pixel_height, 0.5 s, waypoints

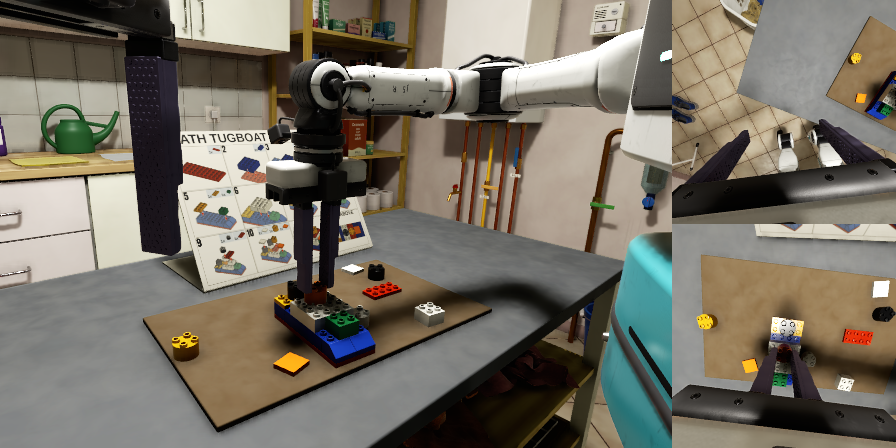R -22 234 563, 0 100 1, 82 0 58, 25. L -134 83 204, 0 100 0, 32 0 95, 128. Base. Camera 318, 1 26 97, 100 -3 0

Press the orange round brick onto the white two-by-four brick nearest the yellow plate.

R315279084499500499515 L063269234500500500500 B500500500
